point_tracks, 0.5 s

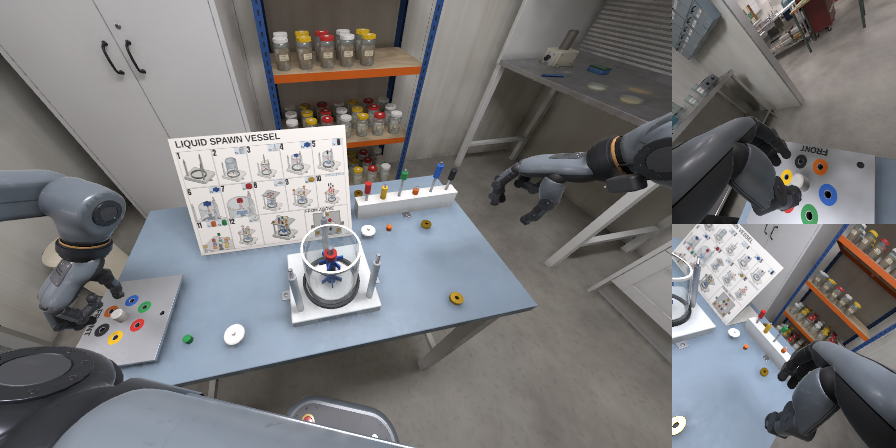R 347 -33 463, -1 67 74, -46 -66 60, 44, tips 17 16 124, 26 77 124, 6 77 125, -13 40 66. L -464 158 466, 0 67 74, 56 -62 55, 38, tips 17 -20 124, 26 -74 125, 6 -74 125, -13 -40 67. Base. Head 10 48. Camera 541, 0 -67 -74
0: (554.1, 151.1, 0.375)
1: (527.2, 216.6, 0.444)
2: (497.6, 196.4, 0.483)
3: (0.017, 0.016, 0.124)
4: (0.026, 0.077, 0.124)
5: (0.006, 0.077, 0.125)
6: (-0.013, 0.040, 0.066)
10: (44.1, 271.8, 0.377)
11: (115.7, 291.8, 0.482)
12: (83.1, 315.4, 0.450)
13: (0.017, -0.020, 0.124)
14: (0.026, -0.074, 0.125)
15: (0.006, -0.074, 0.125)
16: (-0.013, -0.040, 0.067)
base: (0.000, 0.000, 0.000)
head: (0.179, 0.839)

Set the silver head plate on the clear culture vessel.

0: (554.0, 151.1, 0.375)
1: (527.1, 216.5, 0.444)
2: (497.6, 196.4, 0.483)
4: (0.026, 0.076, 0.124)
10: (58.0, 280.2, 0.396)
11: (121.0, 300.0, 0.497)
12: (96.7, 318.2, 0.472)
13: (0.017, -0.026, 0.124)
14: (0.025, -0.067, 0.125)
15: (0.006, -0.069, 0.125)
16: (-0.013, -0.040, 0.066)
